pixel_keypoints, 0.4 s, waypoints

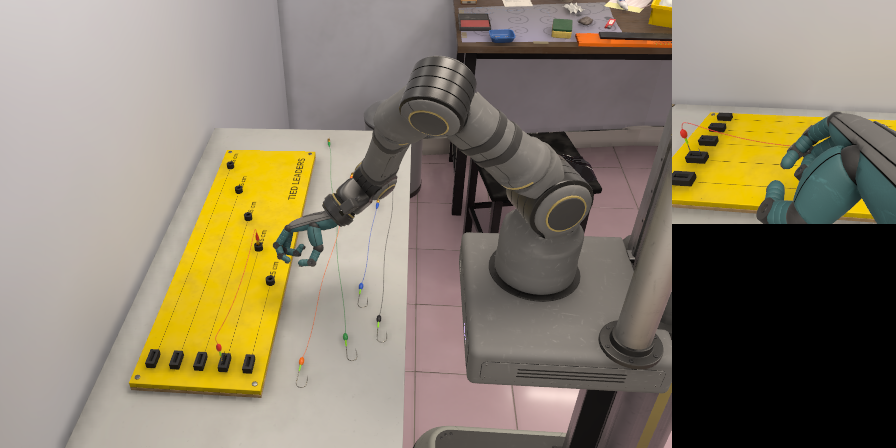R -77 76 1208, -24 97 -4, -92 -21 32, 7, tips 15 25 90, 15 53 91, 6 36 62. Base. Camera 935, -4 -78 -63

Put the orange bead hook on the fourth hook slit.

R478581488480683486461680483t500500500i500500500m500500500 B500500500
